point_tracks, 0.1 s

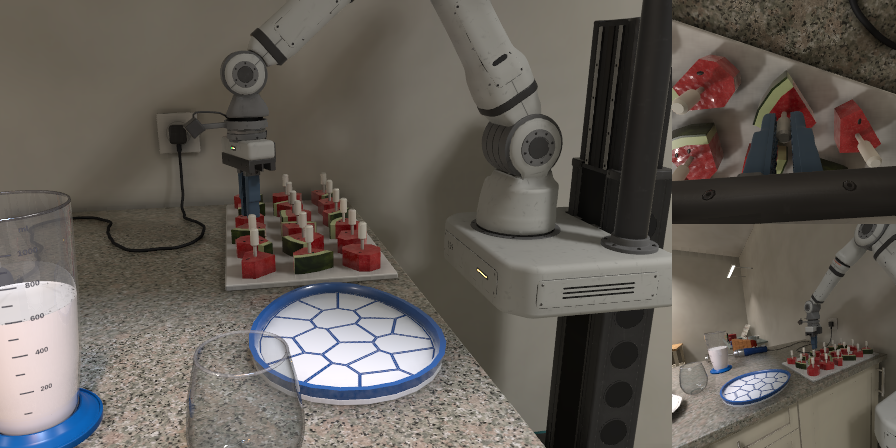R -145 -24 1011, 1 96 27, -54 -22 81, 11. Camera 323, -1 -96 -28
0: (245.8, 137.6, 0.979)
1: (253.3, 210.4, 0.999)
2: (245.6, 206.8, 1.024)

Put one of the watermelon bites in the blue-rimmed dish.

0: (245.6, 128.4, 0.974)
1: (253.0, 201.5, 0.995)
2: (245.8, 198.4, 1.018)
